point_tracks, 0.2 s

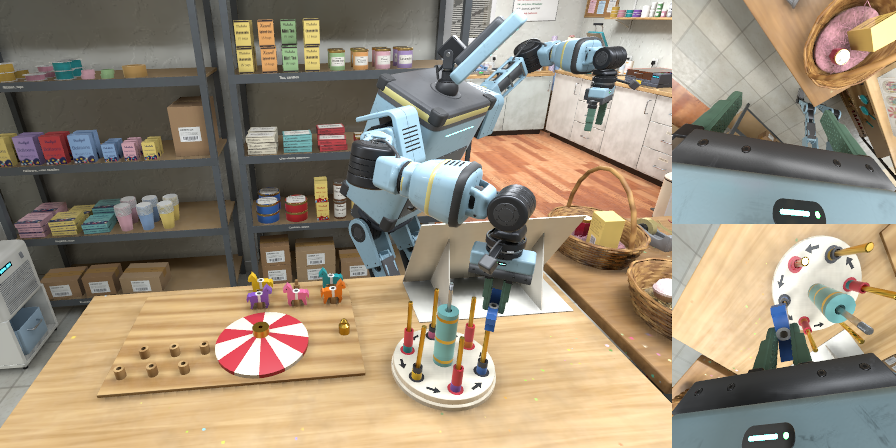R 313 159 851, 1 90 43, -90 -18 39, 18. L 869 -337 1448, 2 90 43, -69 33 -64, 110. Base. Camera 727, -2 -90 -44
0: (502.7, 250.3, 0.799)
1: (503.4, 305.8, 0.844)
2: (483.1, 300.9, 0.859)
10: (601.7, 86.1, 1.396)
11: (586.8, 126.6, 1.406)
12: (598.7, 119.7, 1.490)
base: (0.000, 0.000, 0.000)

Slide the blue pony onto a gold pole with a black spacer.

0: (501.4, 253.7, 0.802)
1: (497.4, 307.6, 0.850)
2: (486.7, 305.0, 0.858)
